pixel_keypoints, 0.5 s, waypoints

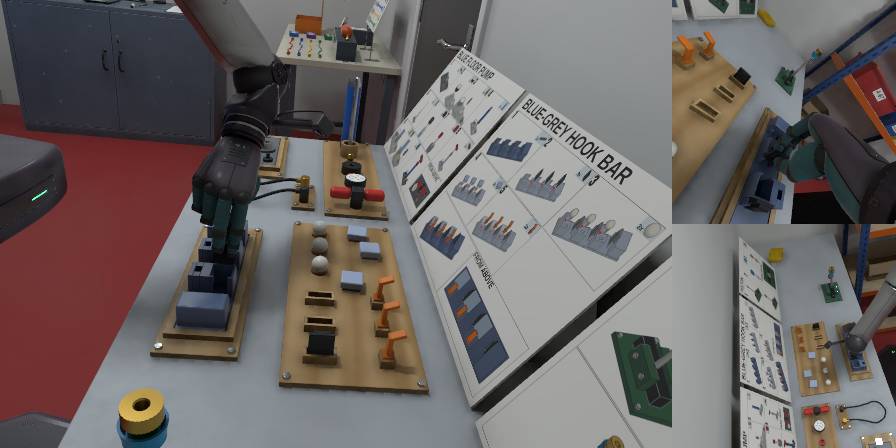R -145 25 690, -25 90 34, -1 35 -94, 5, tips 15 36 124, 24 55 126, 6 56 125, -11 43 56, -22 42 51. Camera 424, 10 -88 -47

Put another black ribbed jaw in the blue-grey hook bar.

R393408491392530500389540507t501510497i499494498m500496498r500500500l500500500
